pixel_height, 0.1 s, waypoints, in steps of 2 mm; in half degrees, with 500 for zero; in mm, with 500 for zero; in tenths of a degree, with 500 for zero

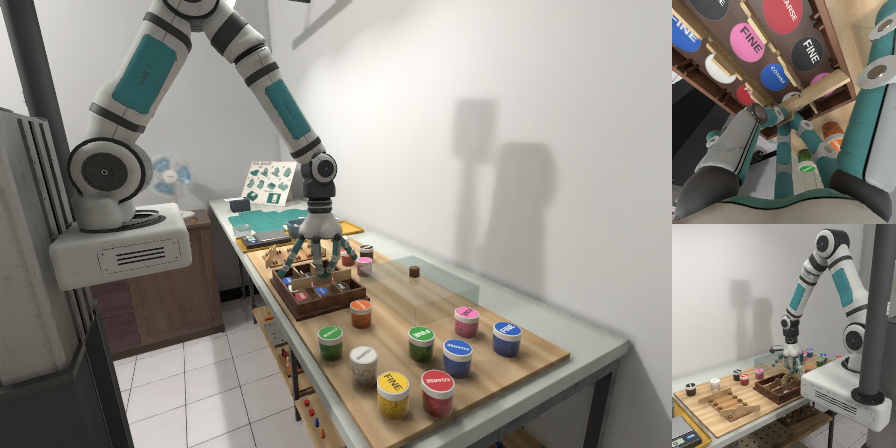R -48 314 744, -2 100 -9, 44 -7 -90, 0, tips 0 -7 146, 112 -37 130, 6 7 148, -5 7 147, -95 -31 143. Base. Camera 1264, -1 25 97, 100 4 0

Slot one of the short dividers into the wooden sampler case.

R321273471499500499513t502522484i500500500m486485487r516479481l495498496 B500500500
